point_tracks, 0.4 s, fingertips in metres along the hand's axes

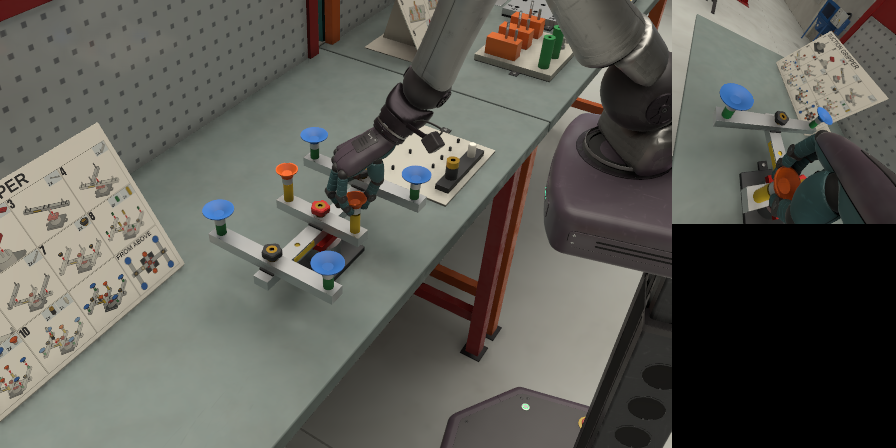R 33 -33 1183, -3 76 65, -95 17 -24, 13, tips 15 32 123, 24 59 125, 6 61 124, -10 43 56, -22 41 51. Base. Camera 909, 0 -76 -65
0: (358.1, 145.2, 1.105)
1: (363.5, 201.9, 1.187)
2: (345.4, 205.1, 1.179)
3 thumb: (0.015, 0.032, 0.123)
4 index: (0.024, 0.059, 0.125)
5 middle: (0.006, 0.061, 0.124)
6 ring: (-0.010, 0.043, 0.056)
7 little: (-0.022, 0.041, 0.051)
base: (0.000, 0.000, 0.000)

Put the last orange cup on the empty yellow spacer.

0: (358.4, 147.5, 1.108)
1: (365.0, 203.6, 1.191)
2: (344.3, 207.2, 1.182)
3 thumb: (0.015, 0.029, 0.123)
4 index: (0.024, 0.063, 0.125)
5 middle: (0.006, 0.065, 0.124)
6 ring: (-0.011, 0.043, 0.056)
7 little: (-0.021, 0.041, 0.051)
